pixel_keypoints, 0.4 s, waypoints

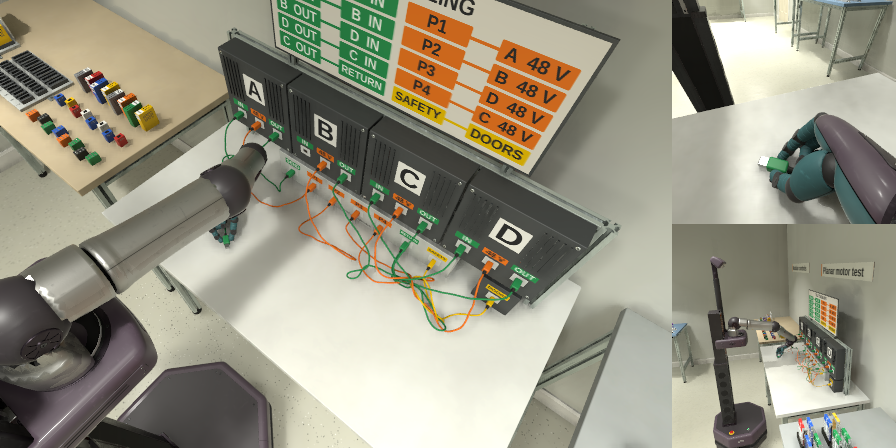R -307 37 1108, 11 92 37, -97 18 -16, 4, tips 16 34 124, 16 61 125, 7 44 68, -10 40 60, -21 40 54. Base. Camera 1760, 3 -56 -83

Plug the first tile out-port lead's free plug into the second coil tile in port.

R379452487391512487386513488t500507498i501492498m500500496r500501497l500501497 B500500500
